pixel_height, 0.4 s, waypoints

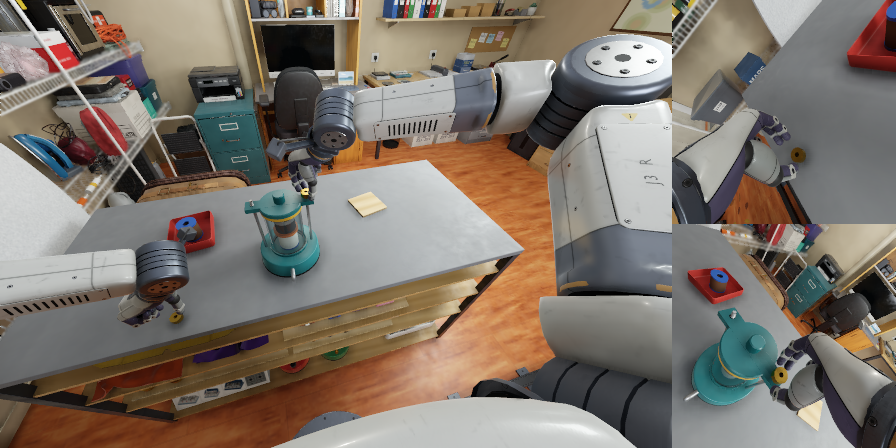R -75 334 448, 1 100 0, -60 0 80, 33, tips 15 23 124, 24 70 125, 6 70 125, -10 40 66, -22 39 59. L -393 512 226, 0 100 -1, 100 0 0, 37, tips 15 -21 125, 23 -73 125, 6 -73 125, -10 -40 66, -21 -39 60. Base. Camera 567, 0 71 70, 100 0 0

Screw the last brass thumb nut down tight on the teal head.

R305189232499418501499t500500500i500500500m500500500r500500500l500500499 L166309056500500500501t500501500i500500500m500499500r500500499l499499498 B500500500
